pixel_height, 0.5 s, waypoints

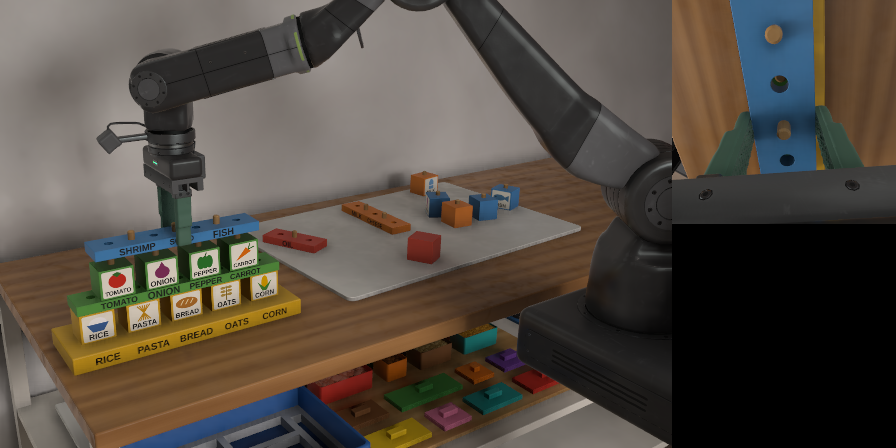R -233 382 1059, -1 100 -1, -55 0 83, 47. Base. Camera 541, 0 33 94, 100 -1 0

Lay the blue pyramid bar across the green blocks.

R176238146500500500490 B500500500
